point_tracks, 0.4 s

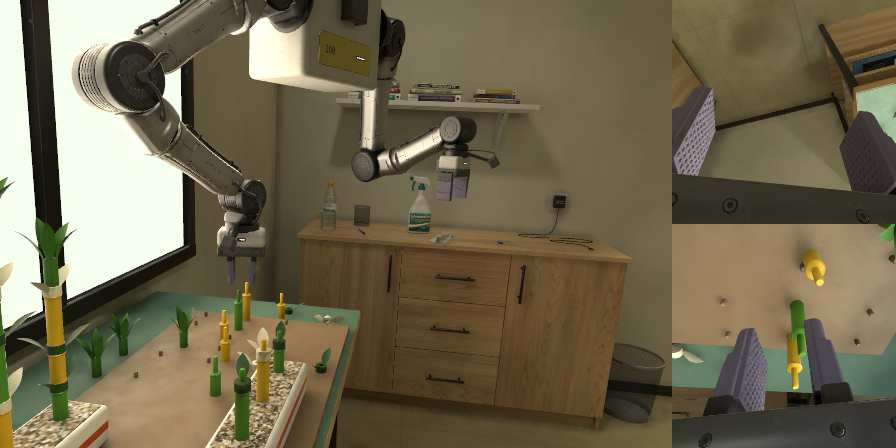R -199 112 972, -5 98 18, -99 -2 -13, 31. L 316 -80 1247, -4 98 18, -60 12 -79, 94. Base. Camera 441, 4 -98 -18
0: (241.5, 220.1, 0.951)
1: (253.0, 276.0, 0.976)
2: (228.6, 275.7, 0.969)
10: (455.3, 149.0, 1.225)
11: (442.6, 195.1, 1.201)
12: (459.3, 192.3, 1.292)
base: (0.000, 0.000, 0.000)

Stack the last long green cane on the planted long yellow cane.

0: (239.0, 226.7, 1.005)
1: (250.1, 279.5, 1.029)
2: (226.9, 279.3, 1.023)
10: (455.4, 149.0, 1.225)
11: (442.7, 195.2, 1.201)
12: (459.4, 192.4, 1.292)
